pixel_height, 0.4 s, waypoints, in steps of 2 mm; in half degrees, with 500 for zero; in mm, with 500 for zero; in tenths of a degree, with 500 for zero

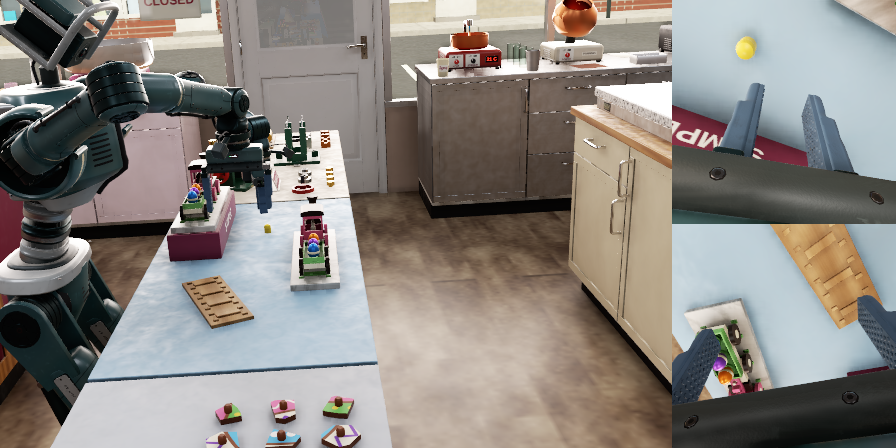R -222 447 1474, 0 100 0, -100 0 -4, 110. L -224 581 1884, 0 100 0, 24 -1 -97, 32. Base. Camera 1508, -2 32 95, 100 5 0

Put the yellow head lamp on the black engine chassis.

R238203531 L265206457500465500500 B500500500
